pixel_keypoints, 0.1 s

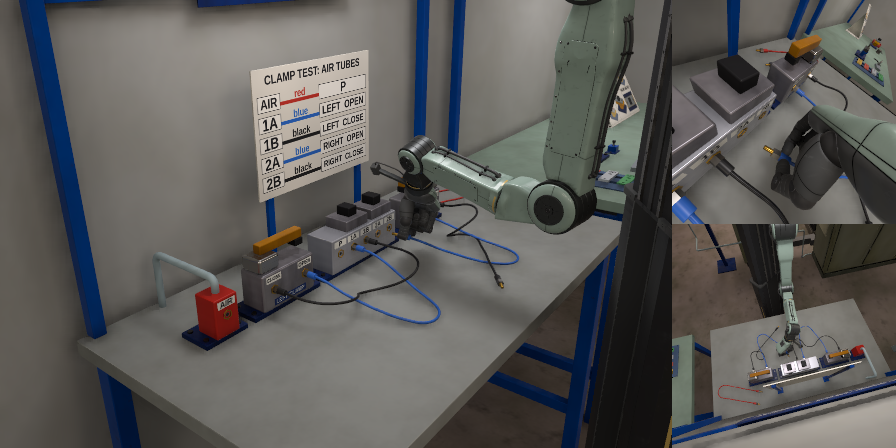R 178 42 1546, -19 95 26, 46 -15 87, 1, tips 23 41 128, 25 68 130, 8 54 76, -13 52 67. Base. Camera 689, -2 -92 -38

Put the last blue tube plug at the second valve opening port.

R573457502563526505565524500t501507497i501494497m500500500r500500500 B500500500
